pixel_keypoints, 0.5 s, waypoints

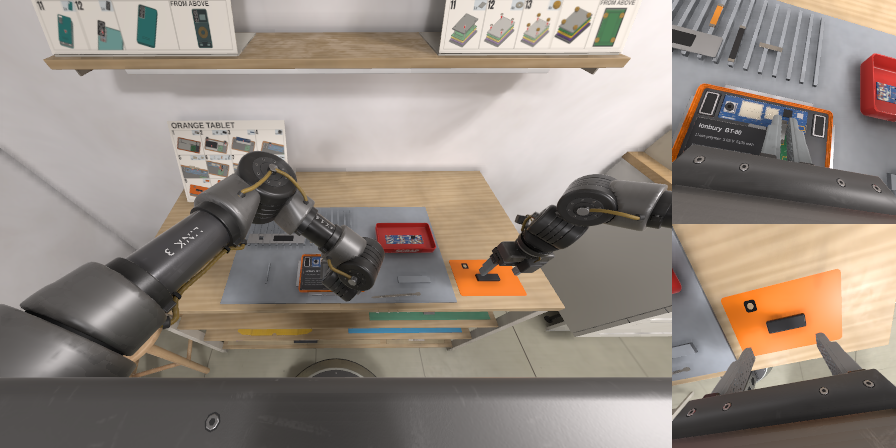R 471 134 643, 0 62 79, 100 -1 0, 86. L 14 121 705, -1 0 100, 100 0 1, 9. Base. Head 0 52. Camera 669, 0 -62 -79

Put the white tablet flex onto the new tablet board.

R690535500644567501680567501 L505570500507558500501558500 B500500500
